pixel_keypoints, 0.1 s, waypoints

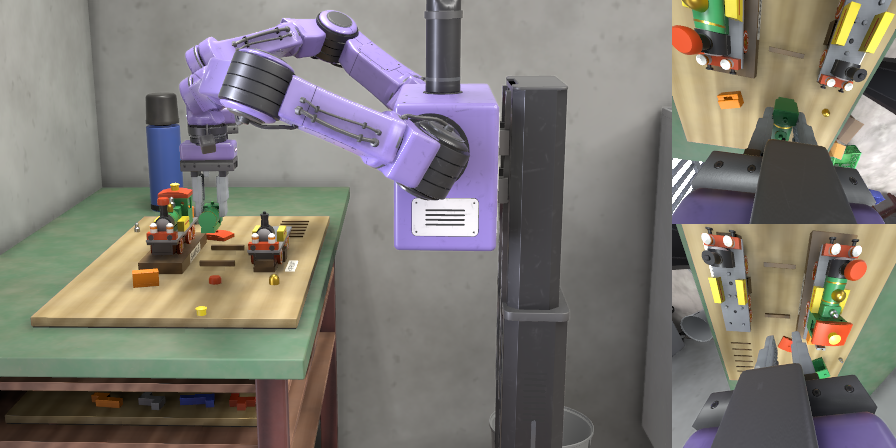R -237 -107 1860, 1 96 29, -98 7 -18, 23. L -224 -27 1711, 2 97 24, 100 0 -6, 31. Base. Camera 526, -2 -97 -24

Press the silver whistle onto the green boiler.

R347330534360414537339417533 L408341537415436537405436536 B500500500
